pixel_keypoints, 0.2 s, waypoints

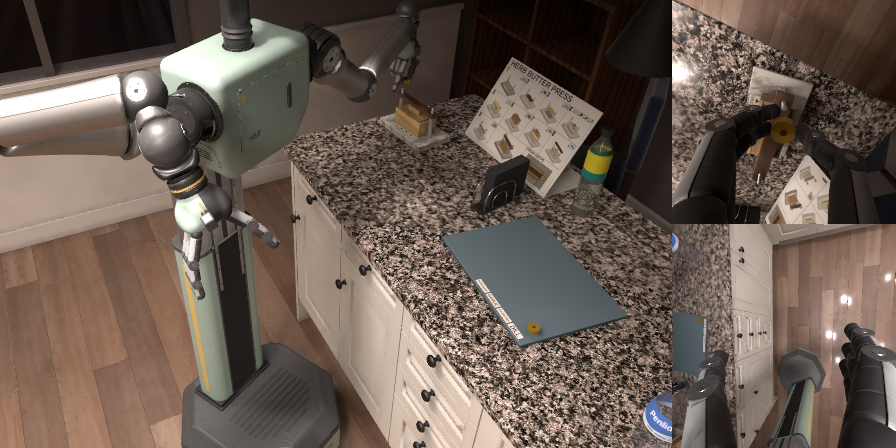R -173 65 1079, 38 82 43, -83 51 -22, 126, tips 0 -75 145, 23 74 147, 0 74 147, -23 74 147. L 241 -507 2208, 3 74 67, 71 -49 51, 24, tips 0 21 145, 23 -13 145, 0 -20 147, -23 -87 141. Base. Camera 1187, 1 -77 -63

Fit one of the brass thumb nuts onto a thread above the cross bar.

R364468500434523500360590500i500500500m500500500r500500500 L569235509569282506564286509t500494498i500500500m500509497r500500500
